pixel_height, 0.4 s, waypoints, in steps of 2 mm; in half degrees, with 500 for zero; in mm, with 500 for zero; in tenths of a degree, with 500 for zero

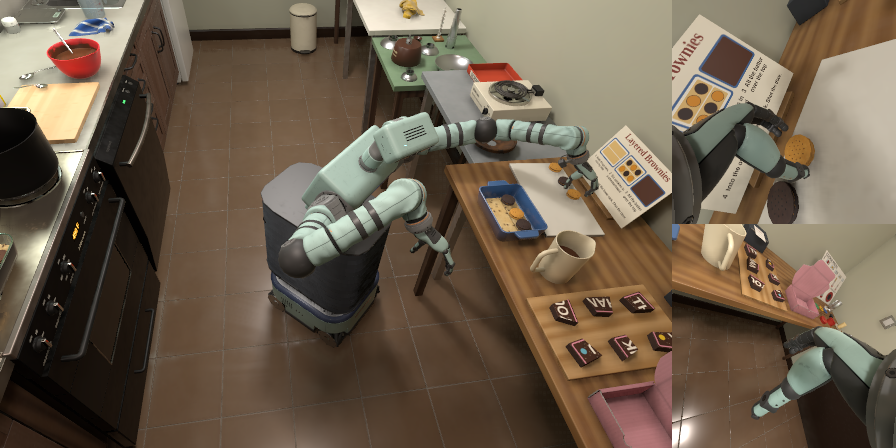R 272 817 610, 0 100 0, 81 0 -59, 81, tips 13 -10 103, 18 89 104, 3 90 105. L 885 956 1033, 0 100 0, -88 0 48, 55, tips 13 -5 105, 18 -72 105, 3 -74 105. Base. Camera 1858, 3 75 66, 100 -4 0

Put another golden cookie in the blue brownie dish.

R429259520 L574193442500500500492t500497500i500503500m500502500
